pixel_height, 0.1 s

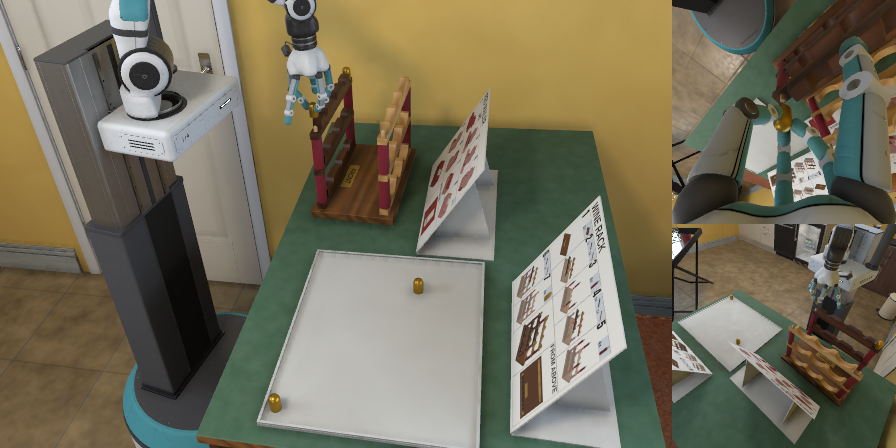R -106 712 1461, 4 100 -4, 94 -5 -33, 17, tips 0 -17 145, 92 -30 144, 9 13 146, -10 14 146, -91 -30 145. Base. Camera 1043, -4 60 80, 100 7 0

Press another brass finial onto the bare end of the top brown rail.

R312107323500500500496t500531476i500500500m483475478r517473478l500500500 B500500500
